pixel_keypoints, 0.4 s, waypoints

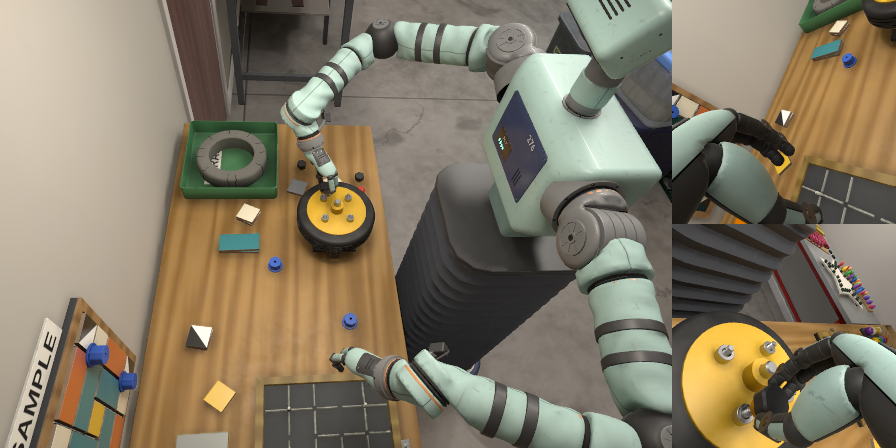R -29 -98 1118, -9 56 83, 59 70 -41, 21, tips 13 22 104, 20 56 106, 5 56 105. L 38 267 787, -8 56 82, 86 46 -23, 47, tips 13 -9 105, 20 -69 106, 6 -69 105. Base. Camera 1898, 9 -56 -83

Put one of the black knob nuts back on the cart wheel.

R491398509485440506490450511t502514496i498491497m500495498 L530689500537737499503705501t500500500i500500500m500501500 B500500500
